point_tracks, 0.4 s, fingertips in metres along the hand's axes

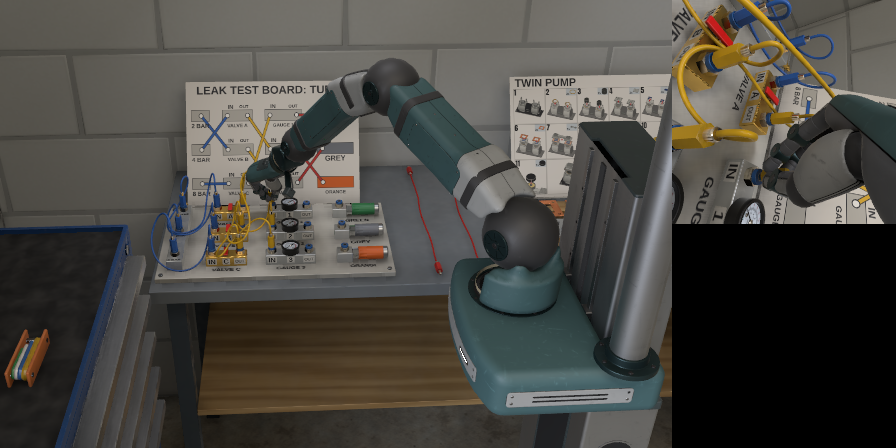R -152 -67 1892, 17 52 84, -94 -19 30, 0, tips 16 40 124, 24 51 125, 5 59 126. Base. Camera 1797, 0 -86 -52
0: (256.8, 164.2, 1.792)
1: (273.6, 194.9, 1.889)
2: (265.7, 193.4, 1.895)
3 thumb: (0.016, 0.040, 0.124)
4 index: (0.024, 0.051, 0.125)
5 middle: (0.005, 0.059, 0.126)
base: (0.000, 0.000, 0.000)

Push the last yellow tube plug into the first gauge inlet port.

0: (258.5, 171.0, 1.802)
1: (275.3, 201.5, 1.899)
2: (267.5, 200.0, 1.905)
3 thumb: (0.018, 0.064, 0.112)
4 index: (0.021, 0.040, 0.120)
5 middle: (0.005, 0.043, 0.119)
